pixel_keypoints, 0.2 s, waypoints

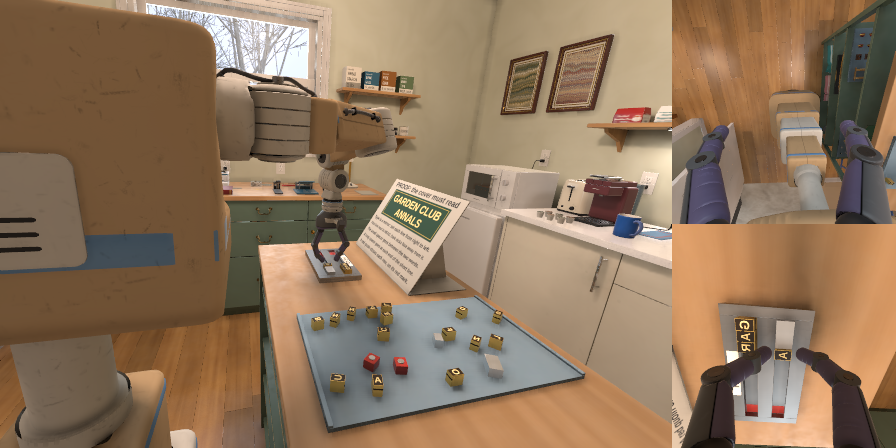R -20 101 940, -6 96 28, -95 3 -31, 28, tips 0 -22 145, 0 22 146. L -549 -96 713, -6 96 27, 96 -2 28, 126, tips 0 75 146, 0 -74 147. Base. Camera 416, 6 -96 -27

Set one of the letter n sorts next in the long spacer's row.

R500491442505550450488554437t500498500i500502500 L253355498297437499223436499 B500500500
